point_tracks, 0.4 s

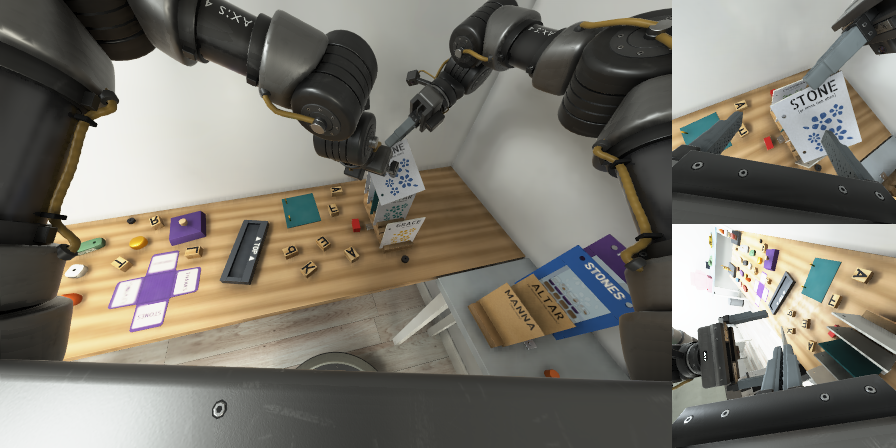R 132 -196 536, -71 64 28, 30 -8 95, 2. L 76 -138 521, 30 -5 95, 89 36 -26, 110. Base. Camera 1402, 0 -60 -80
0: (432.4, 101.3, 0.502)
1: (390.0, 139.8, 0.526)
2: (390.7, 142.3, 0.546)
10: (357.0, 150.7, 0.406)
11: (394.6, 172.2, 0.504)
12: (342.4, 155.8, 0.538)
base: (0.000, 0.000, 0.000)

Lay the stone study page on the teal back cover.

0: (431.7, 101.8, 0.504)
1: (389.1, 139.6, 0.528)
2: (389.7, 142.0, 0.547)
10: (357.7, 153.1, 0.422)
11: (394.8, 172.8, 0.518)
12: (343.8, 157.4, 0.553)
